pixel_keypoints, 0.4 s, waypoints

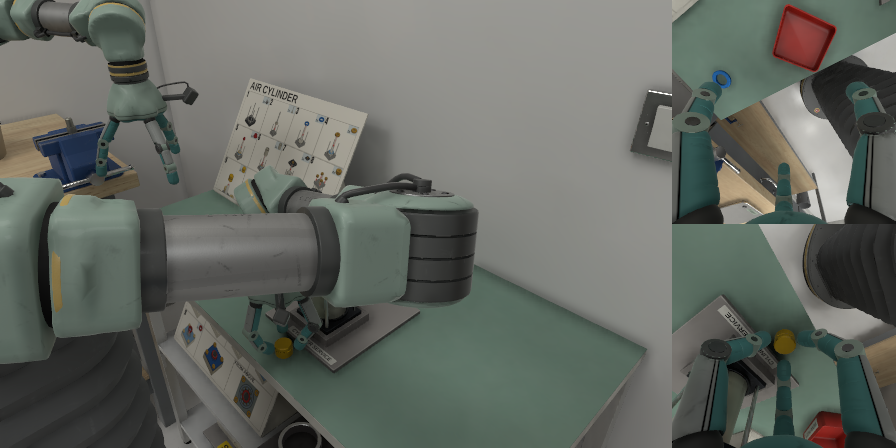R -81 176 762, 2 87 50, -94 -16 32, 37, tips 0 -26 146, 23 13 146, -24 14 146. L -334 -108 885, 2 86 50, 70 34 -62, 142, tips 0 82 147, 71 -41 147, -71 -41 147. Base. Camera 566, -3 -86 -50

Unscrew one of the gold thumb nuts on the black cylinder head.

R465415402493532420450532401t500499500i501500500m500500501 L300310500 B500500500
